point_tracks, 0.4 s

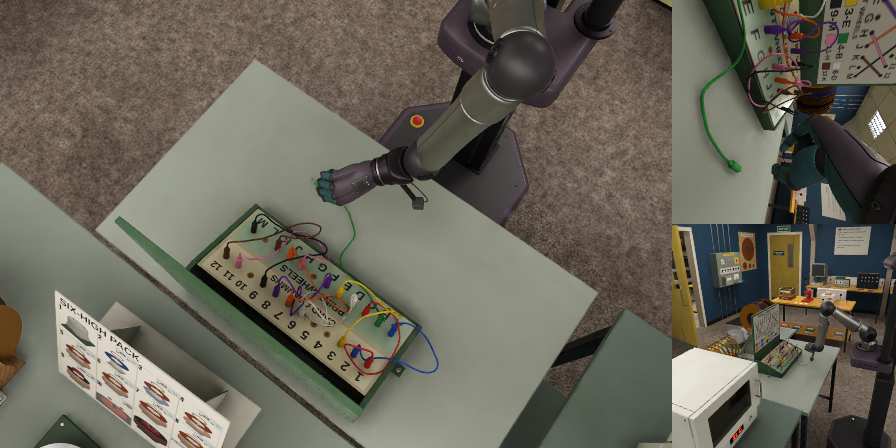R -21 -89 1374, -59 -22 78, -69 64 -34, 10, tips 15 29 124, 15 65 125, 6 43 74, -10 40 66, -21 39 59. Base. Camera 2192, -1 -32 -95
0: (359.3, 192.7, 1.281)
1: (330.3, 178.4, 1.379)
2: (320.7, 186.9, 1.369)
3: (0.015, 0.029, 0.124)
4: (0.015, 0.065, 0.125)
5: (0.006, 0.043, 0.074)
6: (-0.010, 0.040, 0.066)
7: (-0.021, 0.039, 0.059)
base: (0.000, 0.000, 0.000)

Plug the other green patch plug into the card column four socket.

0: (355.9, 194.4, 1.356)
1: (327.6, 178.8, 1.451)
2: (319.3, 188.3, 1.443)
6: (-0.010, 0.040, 0.065)
